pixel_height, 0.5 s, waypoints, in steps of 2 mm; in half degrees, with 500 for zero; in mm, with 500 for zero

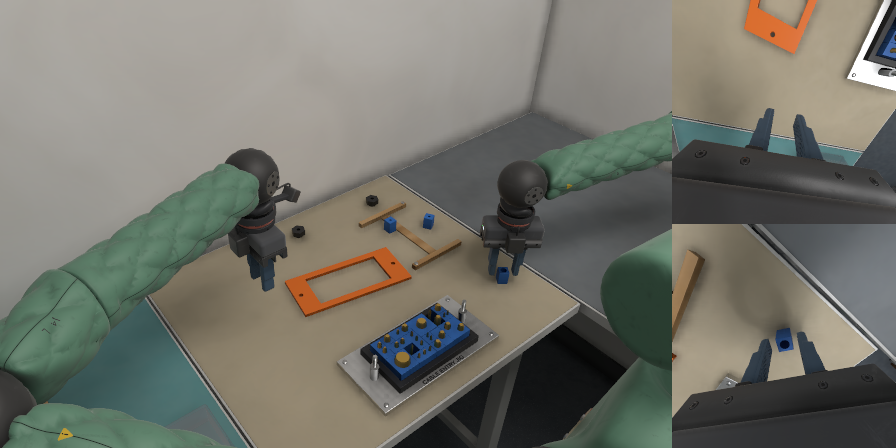R 334 817 902, 0 100 0, 100 0 -3, 37. L -138 700 756, 0 100 0, 60 0 -80, 29. Camera 1653, -1 61 79, 100 1 0

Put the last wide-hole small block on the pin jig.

R503266420500500500463
